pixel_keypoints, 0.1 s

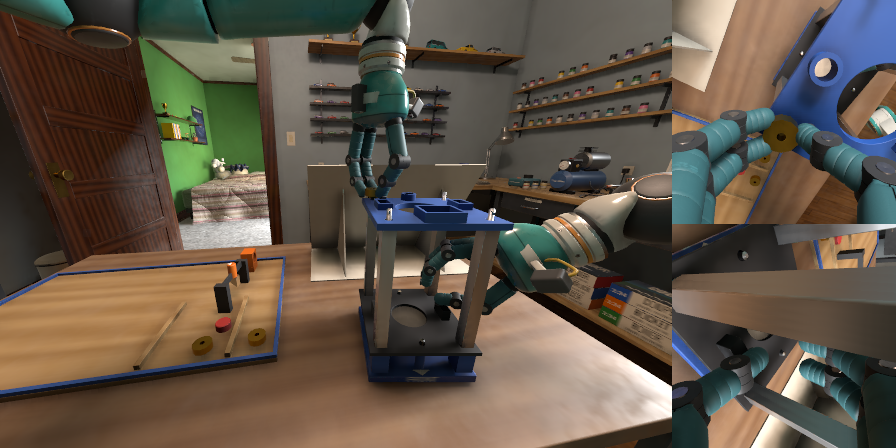R 152 94 336, -75 47 46, -54 -84 -3, 22, tips 0 -20 146, 12 19 146, -12 19 146. L 59 -55 340, 0 95 30, 50 26 -83, 14, tips 0 16 144, 12 -15 146, -12 -15 146. Base. Head 19 17. Camera 287, 0 -96 -30

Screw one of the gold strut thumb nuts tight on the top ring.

R691545503609614502591573502t500494501i500500500m500500500 L541314500538447515535445488t500472485i500523489m500525488 B500500500
